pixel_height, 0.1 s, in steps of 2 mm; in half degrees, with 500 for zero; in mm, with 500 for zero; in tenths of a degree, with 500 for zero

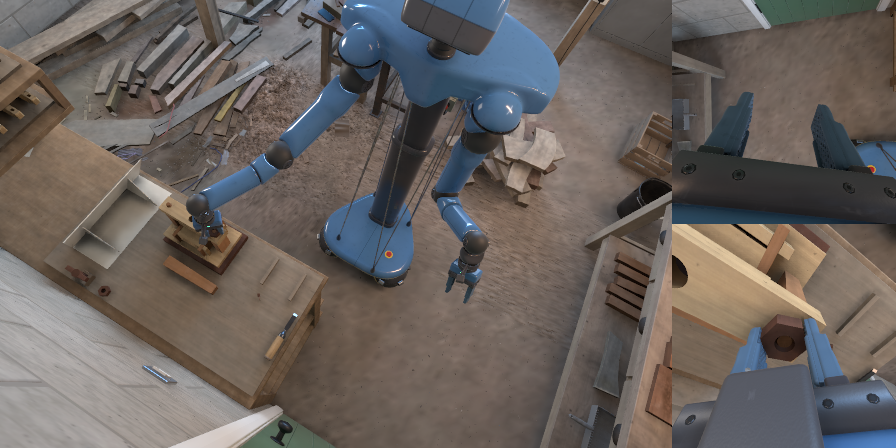R -390 1385 553, 0 100 0, 97 0 23, 41. L 496 1326 311, -4 84 -54, -72 35 60, 60. Base. Camera 2443, 5 92 39, 100 -5 0

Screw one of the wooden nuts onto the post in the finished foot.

R213230529500502501513 L456292559 B500500500
